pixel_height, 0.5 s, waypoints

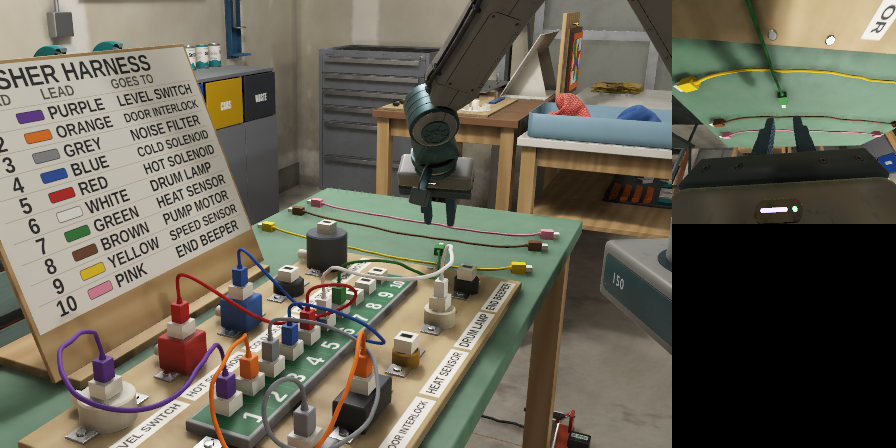R 171 346 1132, 16 83 53, -96 0 29, 26. Base. Camera 417, 0 30 95, 100 0 0

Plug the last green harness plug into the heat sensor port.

R438245018519498495500 B500500500
